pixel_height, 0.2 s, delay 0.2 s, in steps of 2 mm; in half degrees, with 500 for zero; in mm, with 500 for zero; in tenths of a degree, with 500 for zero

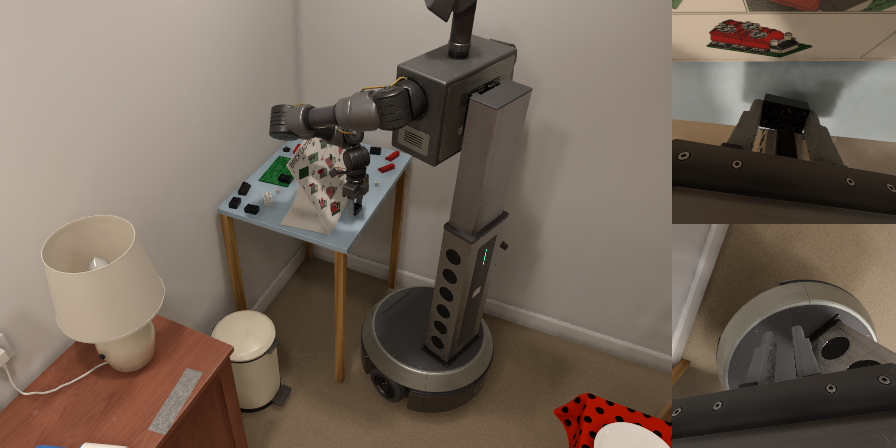R 609 1591 1609, 11 99 -12, 30 -15 -94, 20. L 68 1198 1558, 0 100 1, 52 0 86, 46. Base. Camera 2042, 0 63 77, 100 0 0

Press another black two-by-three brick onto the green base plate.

R482273225 L344180466500500500490 B500500500
